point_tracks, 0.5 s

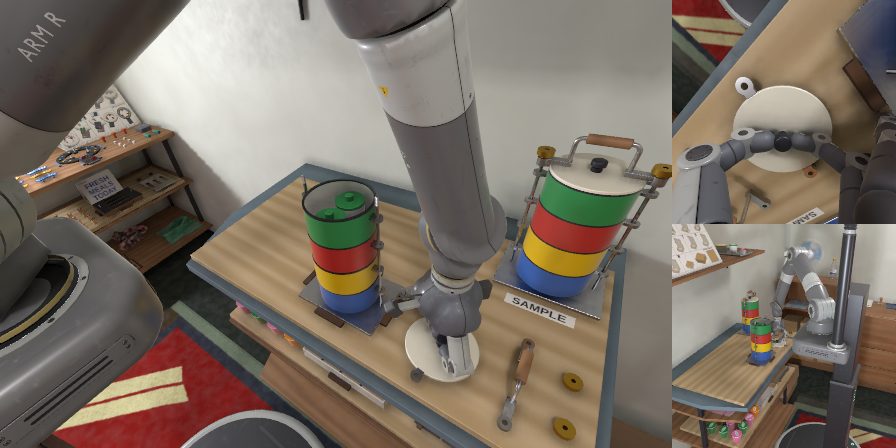R 190 218 580, 11 78 62, -14 -61 78, 16, tips 0 -22 156, 30 117 163, 0 17 158, -30 117 163. Base. Camera 582, -11 -78 -62
0: (446.7, 301.7, 0.506)
1: (443.7, 352.2, 0.566)
2: (435.8, 334.1, 0.594)
3: (0.000, -0.022, 0.156)
4: (0.030, 0.117, 0.163)
5: (0.000, 0.017, 0.158)
6: (-0.030, 0.117, 0.163)
base: (0.000, 0.000, 0.000)

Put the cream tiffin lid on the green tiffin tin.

0: (447.8, 298.5, 0.499)
1: (442.8, 346.0, 0.565)
2: (438.2, 335.2, 0.582)
3: (0.000, -0.016, 0.153)
4: (0.030, 0.106, 0.171)
5: (0.000, 0.007, 0.153)
6: (-0.030, 0.102, 0.173)
base: (0.000, 0.000, -0.001)
